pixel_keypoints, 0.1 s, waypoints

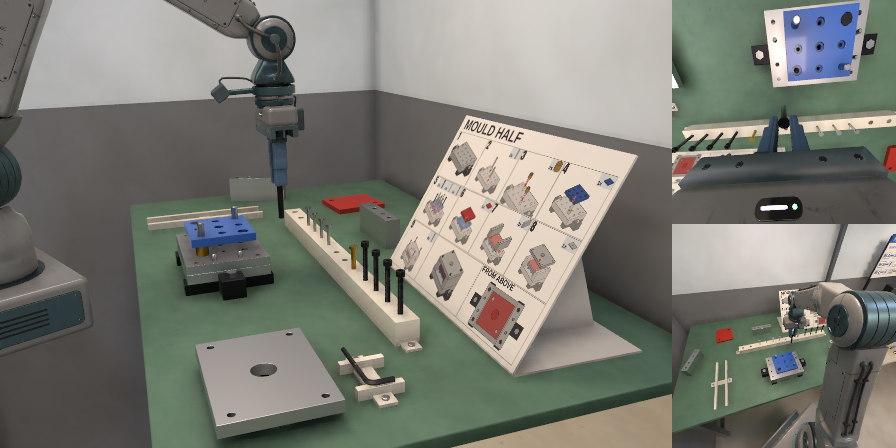R -96 -79 1077, 3 96 29, -32 -26 91, 16. Base. Camera 1263, -3 -96 -29

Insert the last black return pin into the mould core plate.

R403316504409425511407422498 B500500500
